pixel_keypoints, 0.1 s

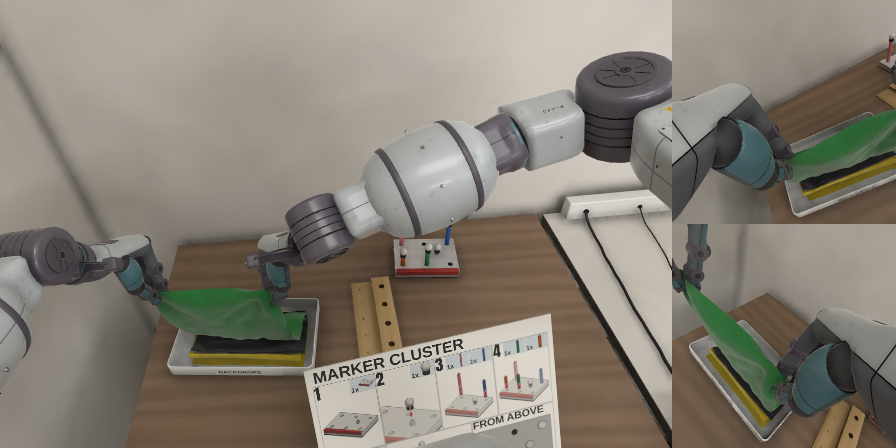R -109 130 882, -10 82 56, -39 -55 74, 0, tips 22 51 151, 31 69 154, 6 67 153. L -328 125 877, 27 72 64, -3 67 -74, 0, tips 19 -49 153, 29 -63 155, 6 -60 154. Base. Camera 931, -6 -74 -66

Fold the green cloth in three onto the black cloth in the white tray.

R443520506t502518493i499488495m500496498 L287526506t505475490i500519492m501507496 B500500500
